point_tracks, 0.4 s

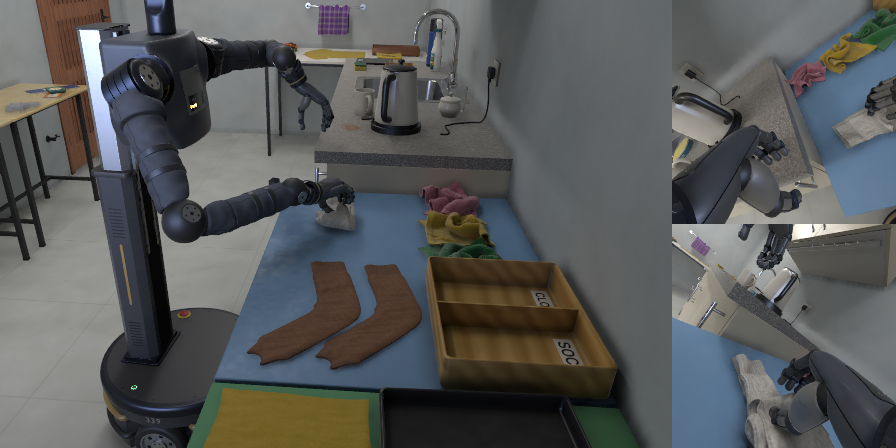R 2 -54 1569, 34 57 75, 54 -77 34, 31, tips 15 23 125, 21 69 126, 4 69 125, -13 70 122, -28 72 109. L -69 -304 1695, -10 90 42, -99 -5 -14, 50, tips 15 -14 124, 21 -79 126, 4 -79 125, -13 -80 121, -28 -82 109. Base. Camera 670, 2 -90 -43
0: (321.1, 177.8, 1.479)
1: (330.9, 210.9, 1.561)
2: (340.6, 197.5, 1.578)
3: (0.015, 0.023, 0.125)
4: (0.021, 0.069, 0.126)
5: (0.004, 0.069, 0.125)
6: (-0.013, 0.070, 0.122)
7: (-0.028, 0.072, 0.109)
10: (316.1, 86.6, 1.645)
11: (301.5, 124.6, 1.690)
12: (323.9, 126.2, 1.700)
13: (0.015, -0.014, 0.124)
14: (0.021, -0.079, 0.126)
15: (0.004, -0.079, 0.125)
16: (-0.013, -0.080, 0.121)
17: (-0.028, -0.082, 0.109)
base: (0.000, 0.000, 0.000)

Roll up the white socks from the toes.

0: (320.5, 178.8, 1.479)
1: (331.2, 210.7, 1.562)
2: (339.2, 199.6, 1.577)
3: (0.015, 0.029, 0.124)
4: (0.021, 0.064, 0.126)
5: (0.004, 0.065, 0.125)
6: (-0.013, 0.066, 0.122)
7: (-0.028, 0.068, 0.109)
10: (316.2, 86.6, 1.645)
11: (301.6, 124.6, 1.691)
12: (324.0, 126.3, 1.700)
14: (0.021, -0.079, 0.125)
17: (-0.027, -0.082, 0.109)
